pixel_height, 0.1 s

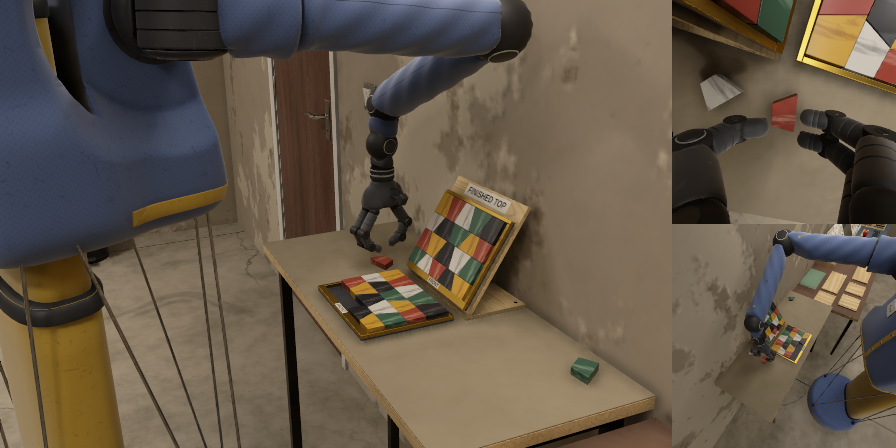R 95 619 1588, 0 100 -1, -83 -1 -55, 35, tips 0 -30 158, 15 28 160, -15 28 160. Base. Camera 669, -1 33 94, 100 4 0

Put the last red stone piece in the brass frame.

R382248044501500500501t500500500i500500500m500500500 B500500500
